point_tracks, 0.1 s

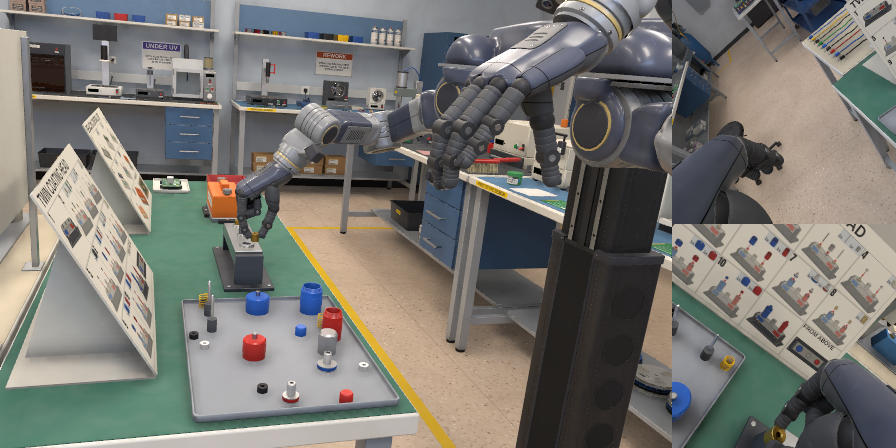R -155 15 1176, -8 96 26, -96 0 -29, 2, tips 15 35 124, 16 60 125, 7 45 63, -10 43 56, -22 41 51. L 147 -47 559, -8 96 26, 96 0 28, 96, tips 15 12 123, 21 -106 124, 4 -106 125, -13 -107 122, -28 -104 102. Base. Camera 1314, 8 -96 -26
0: (257.1, 169.4, 1.145)
1: (260.2, 230.7, 1.179)
2: (248.6, 230.8, 1.173)
3: (0.015, 0.035, 0.124)
4: (0.016, 0.060, 0.125)
5: (0.007, 0.045, 0.063)
6: (-0.010, 0.043, 0.056)
7: (-0.022, 0.041, 0.051)
10: (515.7, 35.7, 0.528)
11: (549.9, 173.7, 0.575)
12: (438.0, 170.5, 0.542)
13: (0.015, 0.012, 0.123)
14: (0.021, -0.106, 0.124)
15: (0.004, -0.106, 0.125)
16: (-0.013, -0.107, 0.122)
17: (-0.028, -0.104, 0.102)
base: (0.000, 0.000, 0.000)

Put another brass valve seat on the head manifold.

0: (251.4, 166.4, 1.185)
1: (254.0, 225.8, 1.219)
2: (243.9, 225.8, 1.213)
3: (0.016, 0.044, 0.121)
4: (0.017, 0.052, 0.122)
6: (-0.010, 0.042, 0.056)
7: (-0.021, 0.041, 0.051)
10: (515.4, 35.9, 0.528)
11: (549.8, 173.8, 0.575)
12: (437.8, 170.7, 0.542)
